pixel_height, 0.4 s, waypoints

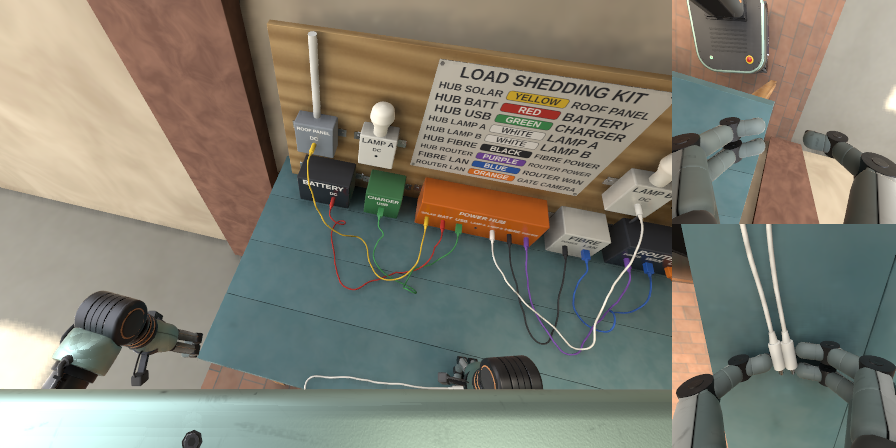R 277 817 66, -1 100 0, 15 0 99, 22, tips 0 -20 129, 12 19 131, -12 19 131. L -340 740 143, 0 100 0, -100 0 0, 36, tips 0 27 129, 12 -26 130, -12 -26 130. Base. Head 0 58. Camera 817, 0 85 52, 100 0 0

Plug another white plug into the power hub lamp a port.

R454389000500487500501t500499501i500500500m500500500 L175348077500500500501t500500500i500500500m500499500 B500500500 E499499
